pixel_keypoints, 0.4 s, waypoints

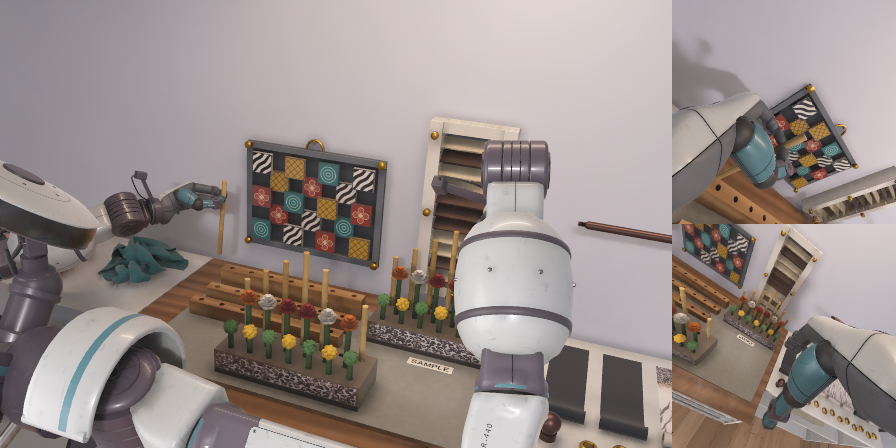R 248 91 1112, -5 93 38, 36 -34 87, 119, tips 21 -14 152, 30 130 154, 6 130 155. L -273 -62 1726, 100 8 4, 1 32 -95, 0, tips 24 -42 133, 27 -69 136, 9 -55 81. Base. Camera 860, 5 -93 -38

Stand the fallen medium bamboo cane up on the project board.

R663479500 L351468500399473500399470500t501496498i501503498m500500500 B500500500
